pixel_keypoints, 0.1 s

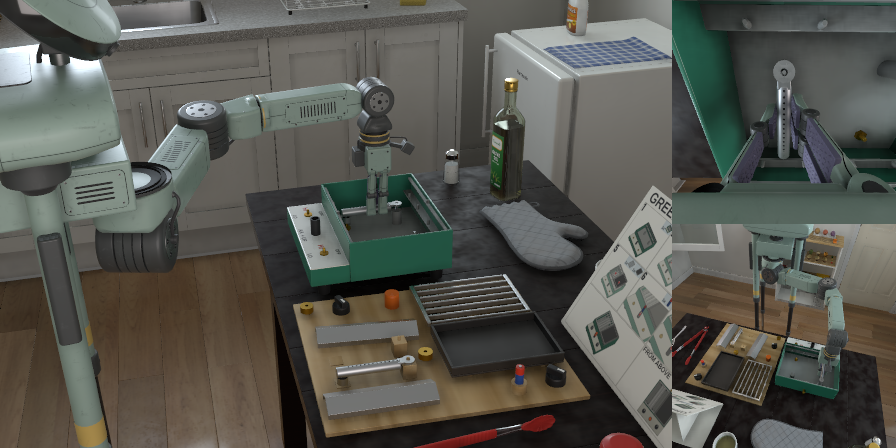R 86 -43 1953, 3 89 46, 21 44 -87, 16. Base. Camera 939, -4 -89 -45

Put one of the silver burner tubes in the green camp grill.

R537399503537472499539477506 B500500500
